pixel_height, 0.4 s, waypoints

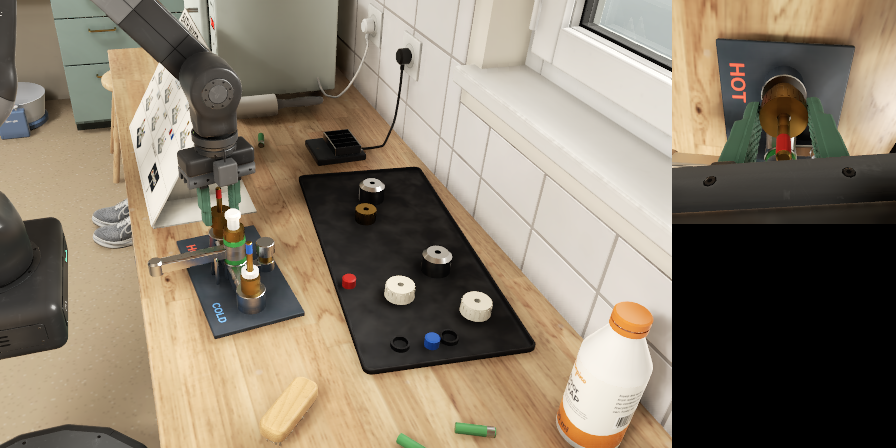R -168 591 889, 0 100 0, 85 0 53, 37. Base. Camera 670, 2 56 83, 100 -4 0

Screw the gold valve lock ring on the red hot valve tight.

R220212080500593500490 B500500500
